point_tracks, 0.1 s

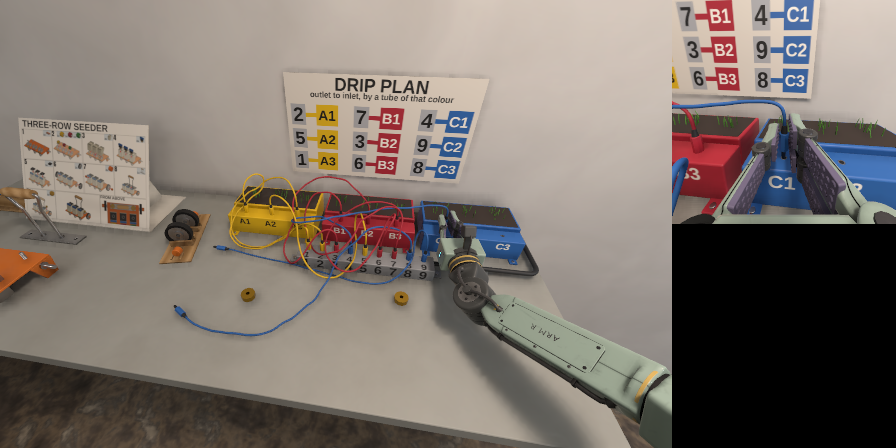R 280 -6 738, 7 -61 79, 100 3 -6, 11. Base. Head 9 38. Camera 549, 0 -79 -62
0: (458.8, 253.6, 0.643)
1: (439.7, 220.4, 0.739)
2: (452.3, 220.7, 0.737)
base: (0.000, 0.000, 0.000)
head: (0.159, 0.664)

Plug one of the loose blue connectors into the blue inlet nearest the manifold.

0: (457.9, 255.8, 0.648)
1: (441.1, 222.9, 0.743)
2: (449.4, 223.1, 0.742)
